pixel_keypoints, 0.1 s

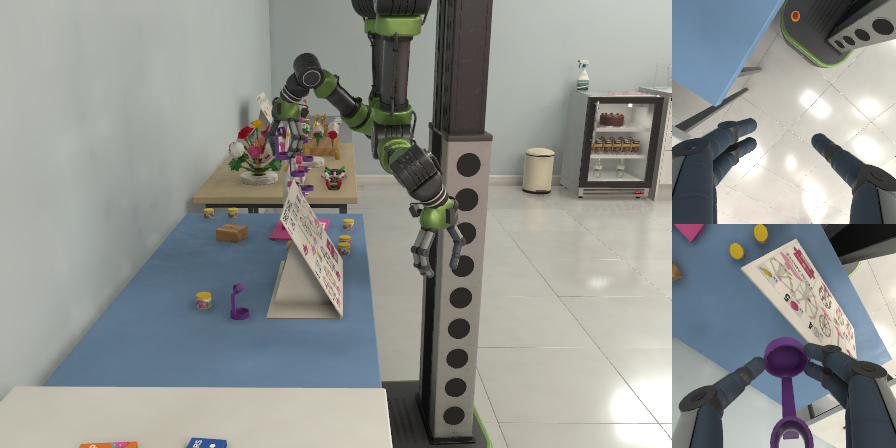R -149 -204 1838, -8 99 14, 80 15 -58, 40, tips 0 -29 145, 12 29 146, -12 29 146. L 226 91 1420, 5 97 22, 84 -16 52, 59, tips 0 39 145, 12 -37 146, -12 -37 146. Base. Camera 706, 0 -96 -29

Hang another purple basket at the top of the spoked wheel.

R450326500441389498453392502t500509498i500491498m500491498 L601481500617556501587566499 B498470427
